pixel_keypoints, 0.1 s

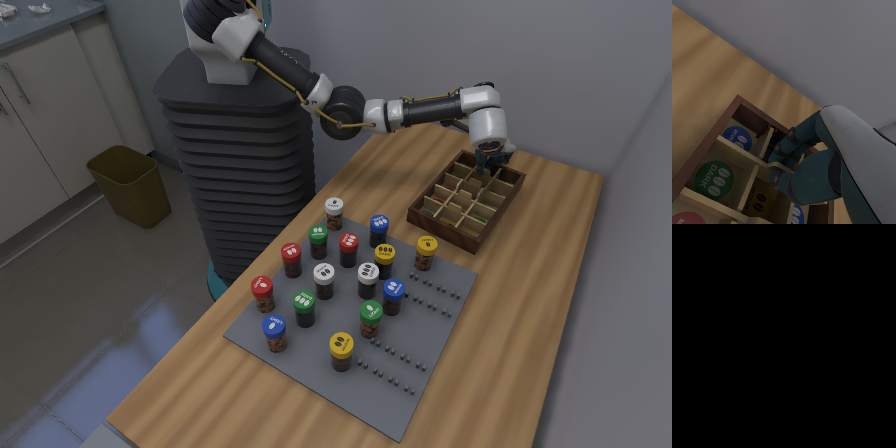R 376 -139 1096, 4 65 76, 61 -62 49, 1, tips 15 38 124, 24 54 126, 7 54 125, -10 42 56, -22 42 51. Base. Camera 757, 0 -69 -72

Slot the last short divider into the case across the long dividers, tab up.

R656360499644419501645415498t501501500i500499499m500500500r500500500l500500500 B500500500
